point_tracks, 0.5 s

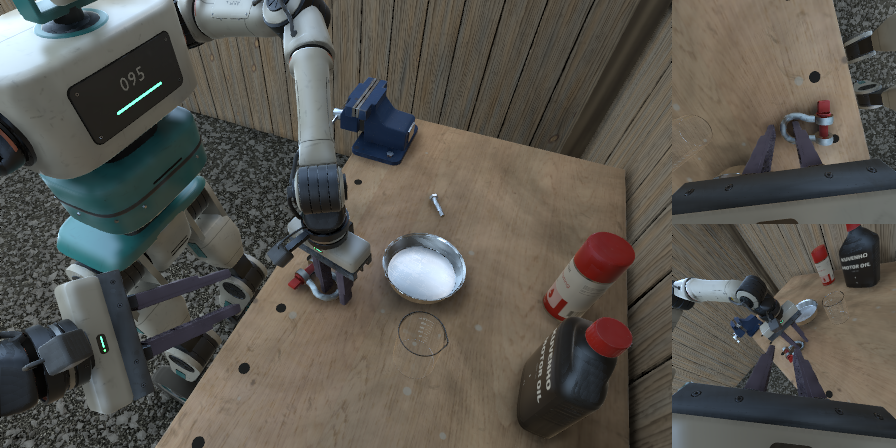R -144 89 505, 62 -19 76, 28 96 2, 34. L 1 121 719, 8 64 76, -78 -43 45, 32. Camera 641, -1 -65 -76
0: (125.6, 330.3, 0.413)
1: (215.9, 272.6, 0.504)
2: (227.8, 313.3, 0.505)
10: (329.1, 250.3, 0.628)
11: (324.2, 282.3, 0.731)
12: (346.7, 296.9, 0.707)

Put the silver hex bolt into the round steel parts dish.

0: (125.6, 330.4, 0.413)
1: (215.8, 272.7, 0.504)
2: (227.7, 313.4, 0.505)
10: (330.3, 240.9, 0.614)
11: (324.9, 274.8, 0.717)
12: (348.2, 289.2, 0.694)
